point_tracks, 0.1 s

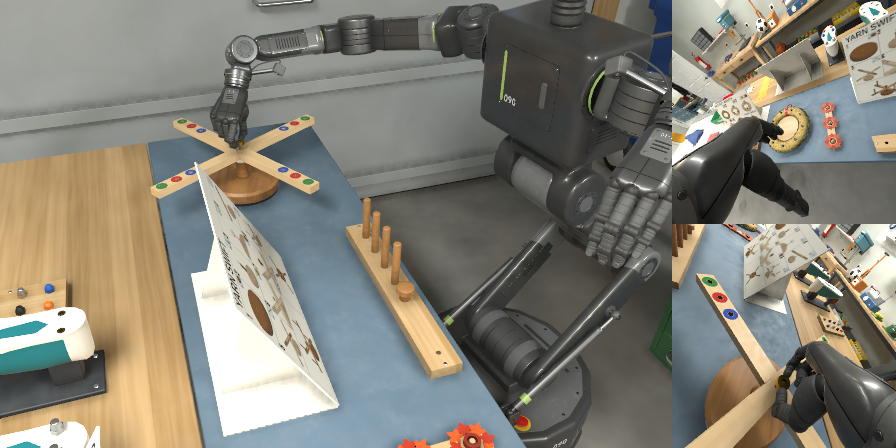R -238 -193 1537, 0 82 57, -26 55 -79, 8, tips 17 30 107, 18 62 108, 6 44 66, -10 42 59, -22 41 53. L 360 7 803, -1 82 58, 70 -41 59, 96, tips 15 12 123, 21 -106 124, 4 -106 125, -13 -107 122, -28 -104 102. Base. Camera 852, 0 -82 -58
0: (232.5, 98.1, 1.468)
1: (239.5, 141.5, 1.548)
2: (235.1, 146.7, 1.526)
3: (0.017, 0.030, 0.107)
4: (0.018, 0.062, 0.108)
5: (0.006, 0.044, 0.066)
6: (-0.010, 0.042, 0.059)
7: (-0.022, 0.041, 0.053)
10: (644.8, 145.0, 0.734)
11: (636.6, 210.6, 0.837)
12: (596.6, 248.2, 0.769)
13: (0.015, 0.012, 0.123)
14: (0.021, -0.106, 0.124)
15: (0.004, -0.106, 0.125)
16: (-0.013, -0.107, 0.122)
17: (-0.028, -0.104, 0.102)
base: (0.000, 0.000, 0.000)

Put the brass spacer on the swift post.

0: (232.8, 102.0, 1.474)
1: (239.1, 145.8, 1.550)
2: (236.0, 149.6, 1.534)
3: (0.017, 0.032, 0.106)
4: (0.019, 0.058, 0.106)
7: (-0.021, 0.042, 0.052)
10: (644.6, 144.9, 0.734)
11: (636.4, 210.6, 0.837)
12: (596.5, 248.1, 0.769)
